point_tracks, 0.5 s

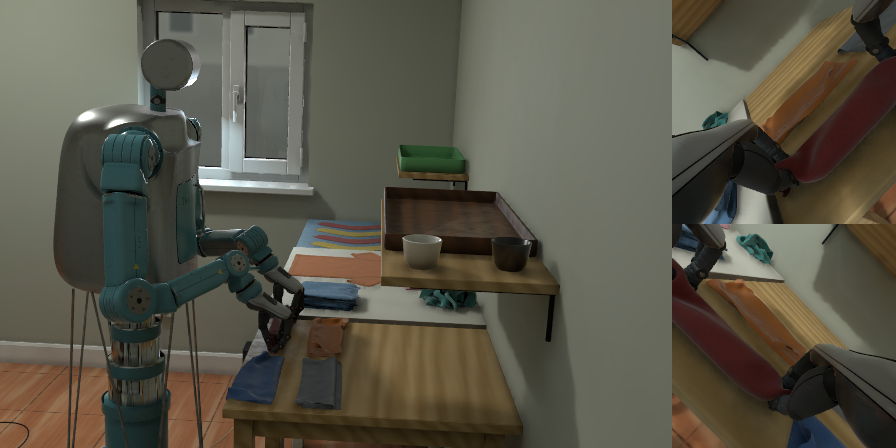R -146 290 1971, -3 98 21, 100 3 1, 0, tips 15 37 125, 21 50 125, 7 48 126. L -127 247 2175, -3 98 21, -99 -6 12, 0, tips 15 -38 125, 22 -50 126, 3 -48 124. Base. Camera 710, 4 -98 -21
0: (274.7, 296.3, 1.946)
1: (269.6, 344.4, 1.971)
2: (277.9, 344.7, 1.971)
3: (0.015, 0.037, 0.125)
4: (0.021, 0.050, 0.125)
5: (0.007, 0.048, 0.126)
10: (287.9, 272.8, 2.151)
11: (283.2, 316.5, 2.177)
12: (290.7, 317.0, 2.174)
13: (0.015, -0.038, 0.125)
14: (0.022, -0.050, 0.126)
15: (0.003, -0.048, 0.124)
base: (0.000, 0.000, 0.000)

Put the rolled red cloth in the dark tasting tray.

0: (275.8, 289.9, 1.945)
1: (270.6, 338.2, 1.969)
2: (279.0, 338.4, 1.969)
3: (0.018, 0.066, 0.113)
4: (0.019, 0.031, 0.117)
5: (0.005, 0.039, 0.121)
10: (288.5, 267.2, 2.146)
11: (283.7, 311.1, 2.172)
12: (291.2, 311.6, 2.169)
13: (0.018, -0.068, 0.112)
14: (0.019, -0.031, 0.116)
15: (0.004, -0.042, 0.121)
